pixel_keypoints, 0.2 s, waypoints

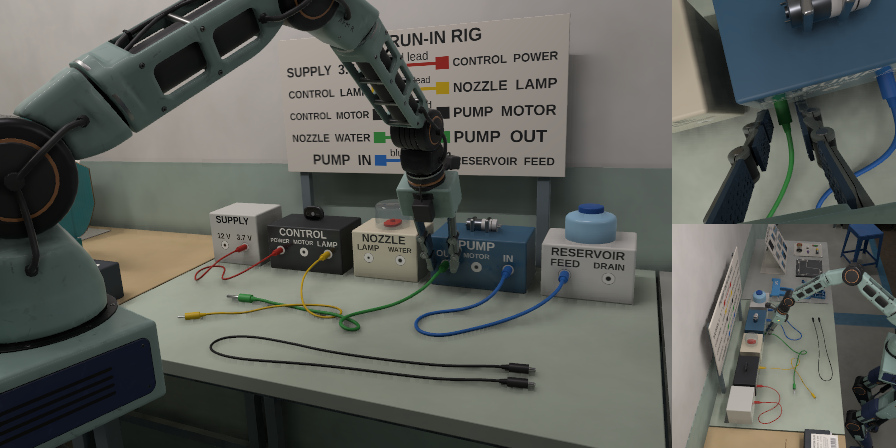R 198 66 1118, 25 78 58, 89 5 -45, 30. Base. Camera 416, -6 -97 -25

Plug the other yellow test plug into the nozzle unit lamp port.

R594470495 B500500500
